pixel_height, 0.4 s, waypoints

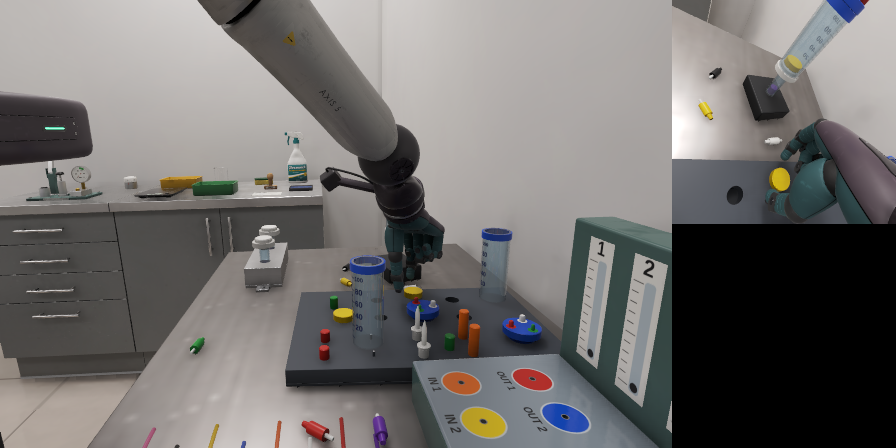R 107 236 603, 0 100 1, 49 -1 87, 25, tips 15 19 124, 15 75 125, 6 43 74, -10 40 66, -22 39 60. Base. Camera 290, -1 23 97, 100 3 0

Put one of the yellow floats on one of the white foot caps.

R412287035499503499501t500500500i500500500m500501500r500500500l501500499
